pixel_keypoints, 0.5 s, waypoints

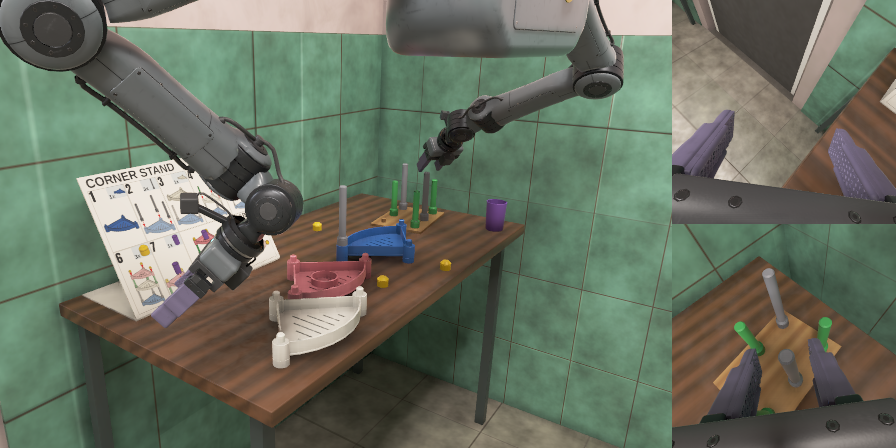R 275 -172 1647, -25 41 88, 95 -9 31, 48. L -235 110 822, -72 65 24, 4 -31 95, 94. Base. Camera 1245, 1 -95 -31

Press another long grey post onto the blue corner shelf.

R606391511579423510599421510 L395533500 B500500500
